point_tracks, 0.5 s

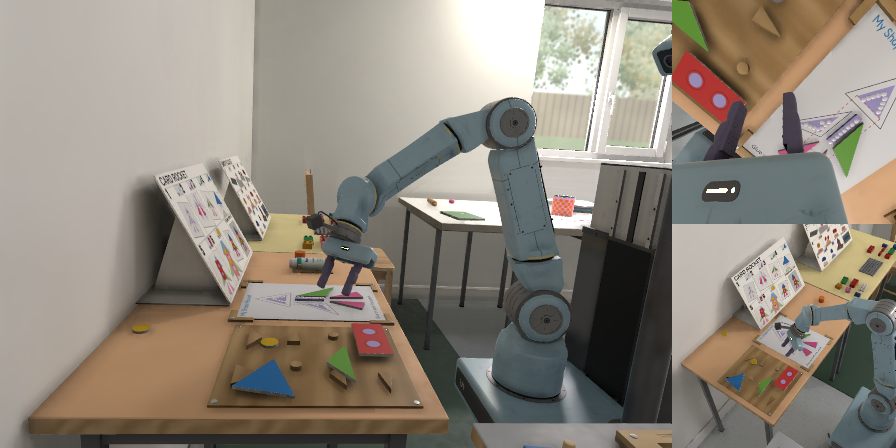R -21 113 841, -38 87 -30, -84 -19 51, 45. Base. Camera 349, 6 -98 -19
0: (347.2, 226.9, 0.877)
1: (338.1, 285.4, 0.824)
2: (310.7, 276.8, 0.857)
base: (0.000, 0.000, 0.000)

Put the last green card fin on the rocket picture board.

0: (341.7, 248.0, 0.767)
1: (348.0, 316.4, 0.707)
2: (309.9, 310.7, 0.720)
